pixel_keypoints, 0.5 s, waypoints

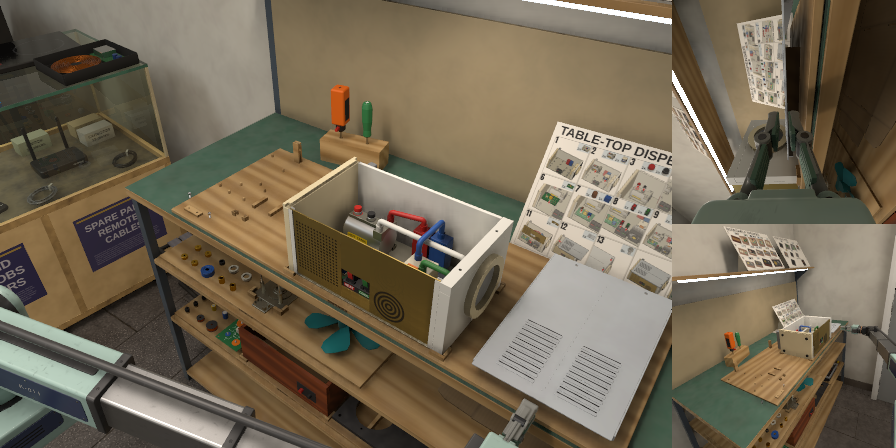R 309 309 887, 63 -47 61, 2 80 60, 12. Base. Camera 829, -2 -80 -60

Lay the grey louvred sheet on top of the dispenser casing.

R671824545704740540701757540 B500500500
